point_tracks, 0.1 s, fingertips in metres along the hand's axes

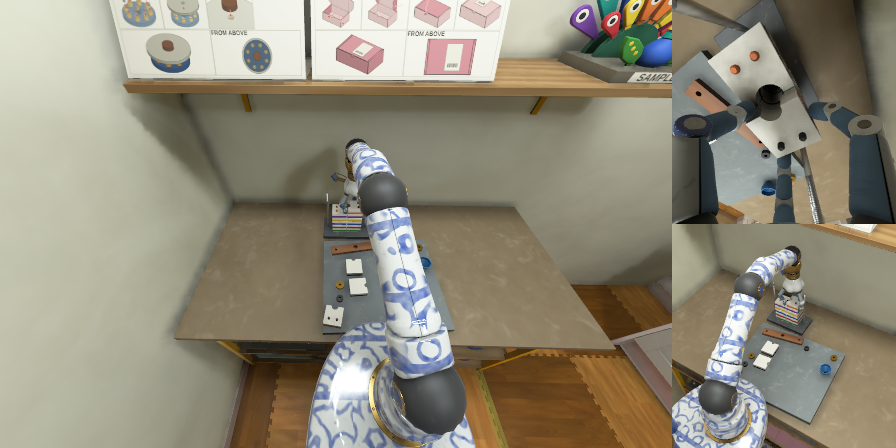R 77 -69 901, 5 65 76, 87 -40 29, 67, tips 0 -43 147, 34 19 147, -36 21 147. Base. Camera 776, 0 -66 -75
0: (354.9, 182.3, 0.809)
1: (345.0, 209.9, 0.888)
2: (363.2, 201.7, 0.913)
3 thumb: (0.000, -0.043, 0.147)
4 index: (0.034, 0.019, 0.147)
5 middle: (-0.036, 0.021, 0.147)
base: (0.000, 0.000, 0.000)

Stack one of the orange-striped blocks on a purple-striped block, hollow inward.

0: (354.9, 182.4, 0.810)
1: (344.3, 210.4, 0.887)
2: (364.0, 201.5, 0.915)
3 thumb: (0.000, -0.047, 0.147)
4 index: (0.038, 0.021, 0.147)
5 middle: (-0.039, 0.022, 0.147)
